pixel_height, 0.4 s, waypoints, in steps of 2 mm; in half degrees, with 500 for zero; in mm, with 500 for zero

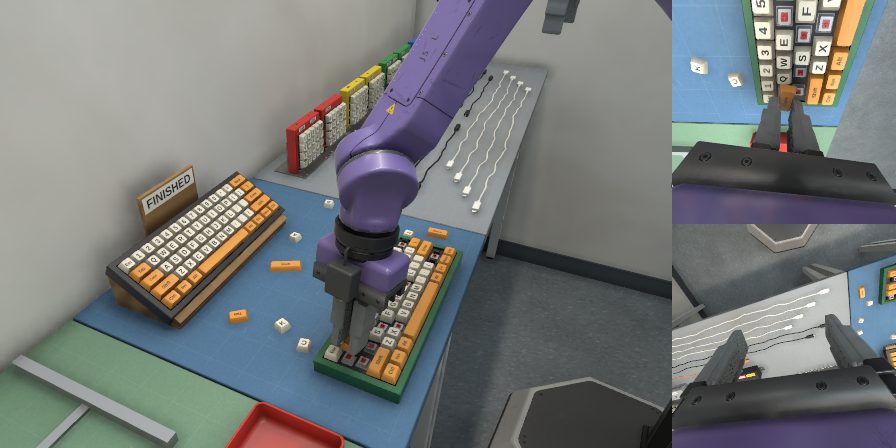R 377 174 870, 0 100 0, -54 0 -84, 94. L 17 438 407, -11 98 -14, 81 1 -59, 14. Camera 1320, 0 56 83, 100 0 0

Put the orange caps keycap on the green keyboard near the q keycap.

R559019573500500500500 L361347438500480500497
